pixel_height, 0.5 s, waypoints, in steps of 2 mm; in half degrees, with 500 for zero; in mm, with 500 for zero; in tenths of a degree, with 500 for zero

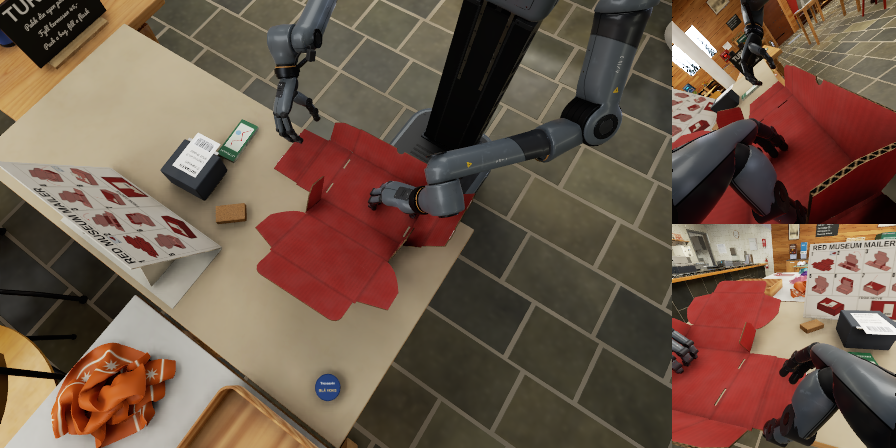R -119 954 641, 51 80 -31, -63 9 -77, 62, tips 16 8 123, 27 87 125, 6 86 125, -16 86 121. L 116 1003 428, -2 100 0, 86 1 -52, 76, tips 18 3 123, 27 -90 125, 6 -91 124, -17 -93 121. Base. Camera 1821, -4 93 35, 100 4 0

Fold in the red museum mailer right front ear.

R330127418484532498500t500500500i500500500m500500500r500500500 L395206402500501498498t499496501i500498500m500499500r500500500 B500500500
